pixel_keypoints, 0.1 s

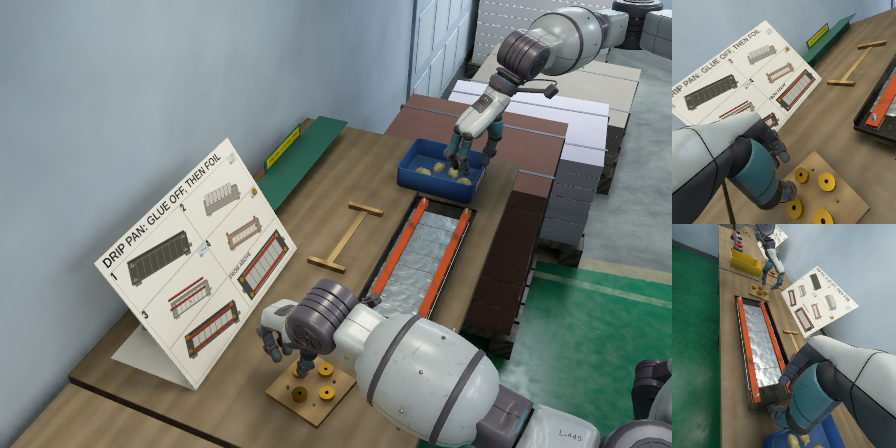R 314 -139 1419, 7 74 67, -90 34 -29, 35, tips 21 31 153, 29 85 155, 6 86 155. L -77 238 1111, 0 77 64, 66 48 -58, 32, tips 22 -32 153, 30 -84 155, 6 -84 154. Base. Camera 962, 0 -77 -64

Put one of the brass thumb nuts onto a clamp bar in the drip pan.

R640340503645402501628412503t500501500m500500500 L452629501464711501446685501t500500500i500500500m500500500 B500500500
